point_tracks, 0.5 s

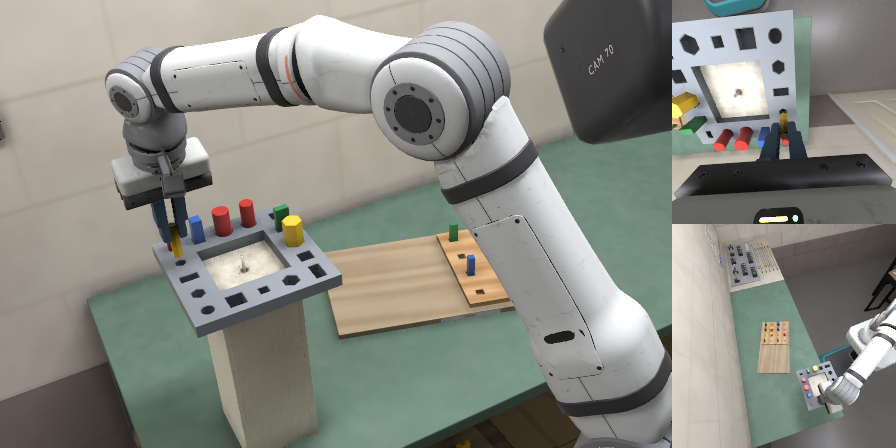R -215 7 1042, -1 73 69, -89 30 -33, 11. Camera 1738, -7 -82 -56
0: (158.5, 156.5, 0.960)
1: (183.1, 224.5, 1.047)
2: (160.4, 231.7, 1.037)

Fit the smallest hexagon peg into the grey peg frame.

0: (160.4, 164.0, 0.965)
1: (183.4, 230.9, 1.053)
2: (164.1, 237.2, 1.044)
